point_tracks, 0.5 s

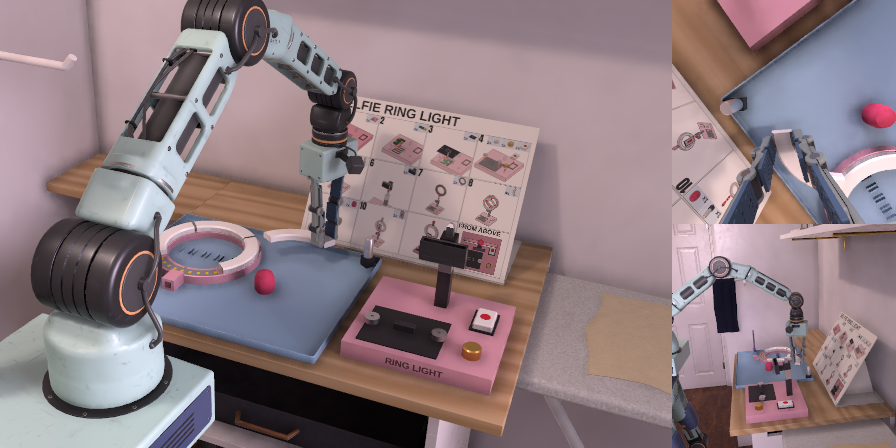R -21 15 1470, -5 89 45, -65 31 -69, 27. Base. Camera 754, 5 -89 -45
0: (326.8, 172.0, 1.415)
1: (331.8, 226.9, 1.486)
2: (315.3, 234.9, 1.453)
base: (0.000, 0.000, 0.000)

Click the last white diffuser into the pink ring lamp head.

0: (279.6, 171.7, 1.402)
1: (277.7, 228.8, 1.465)
2: (278.3, 233.8, 1.447)
